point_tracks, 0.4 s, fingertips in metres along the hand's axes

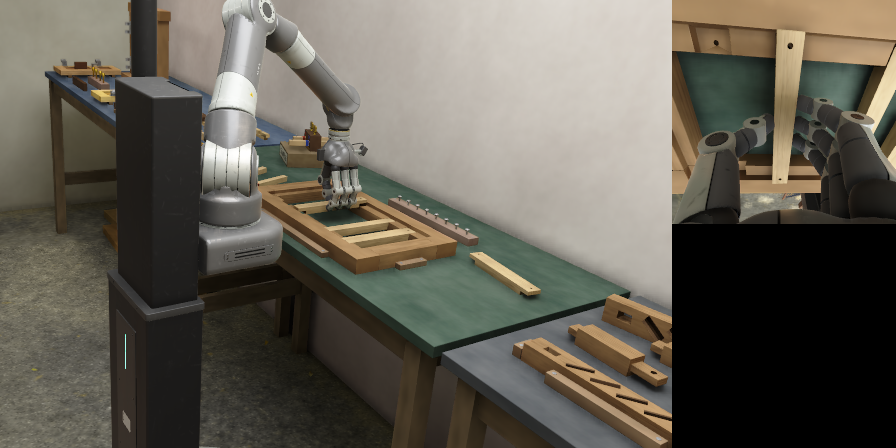R -4 -67 2029, -7 95 31, 56 29 -77, 22, tips 0 -23 175, 30 22 178, 0 22 178, -30 21 178. Base. Camera 1584, 9 -94 -34
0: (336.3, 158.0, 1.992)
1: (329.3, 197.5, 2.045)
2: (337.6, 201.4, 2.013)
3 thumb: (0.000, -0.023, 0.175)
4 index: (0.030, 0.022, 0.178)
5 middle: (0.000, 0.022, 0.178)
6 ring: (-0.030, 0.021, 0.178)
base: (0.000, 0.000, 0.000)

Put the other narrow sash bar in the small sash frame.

0: (335.8, 163.8, 1.997)
1: (330.3, 203.7, 2.045)
2: (335.7, 206.3, 2.024)
3 thumb: (0.000, -0.006, 0.168)
4 index: (0.030, 0.013, 0.175)
5 middle: (0.000, 0.012, 0.175)
6 ring: (-0.030, 0.009, 0.174)
